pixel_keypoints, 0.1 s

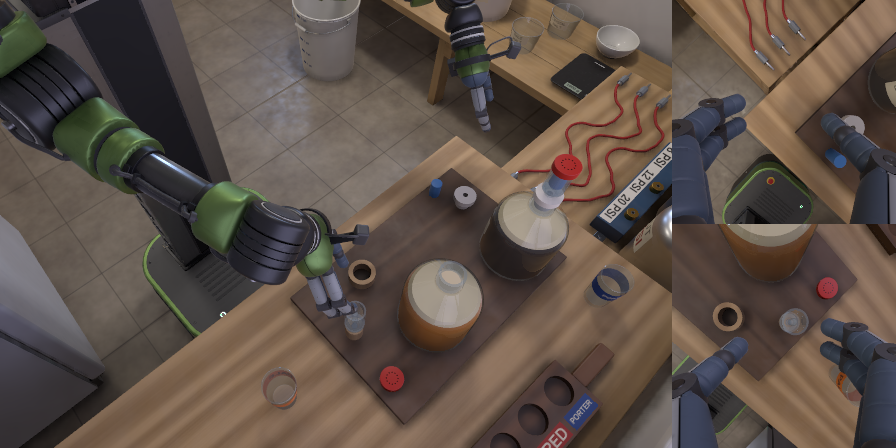R 10 92 736, 39 57 73, 2 78 -62, 66, tips 0 -42 146, 12 41 147, -12 41 147. L 297 -229 957, 41 58 71, -13 80 -58, 68, tips 0 43 146, 12 -42 147, -12 -42 147. Base. Camera 853, -1 -52 -86

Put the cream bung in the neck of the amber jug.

R467528514509568492502622513t500512500i500488500m500488500 L622291490635385489642343478t500496499i500503499m500503499 B500500500
